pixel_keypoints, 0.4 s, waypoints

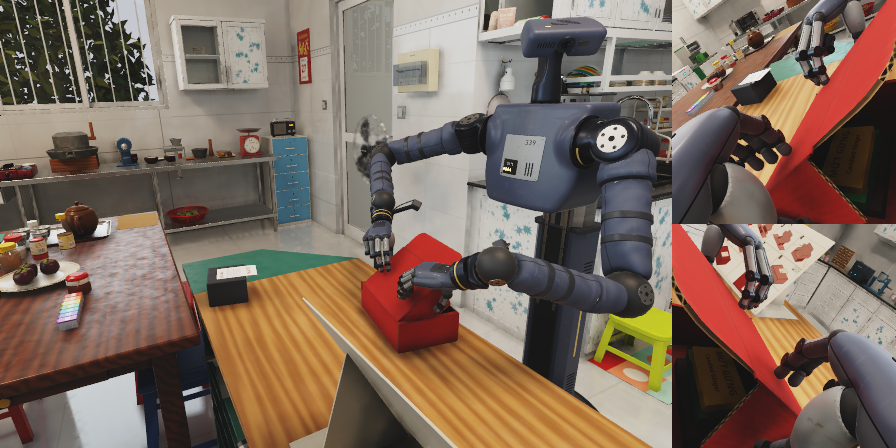R 140 115 1122, 10 99 -13, -34 -9 -94, 57, tips 15 10 125, 24 81 126, 6 83 125, -10 40 66, -21 39 59. L 198 169 940, -14 76 63, 77 48 -42, 58, tips 14 -9 124, 22 -82 125, 4 -82 125, -13 -83 122, -27 -85 109. Base. Camera 1299, -3 -96 -29

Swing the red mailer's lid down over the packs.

R545496500553561504546561497t500501499i500501500m500500500r500500501l500500499 L601553499601624498570593501t500500500i499499500m500500500r500500500l500500500 B500500500
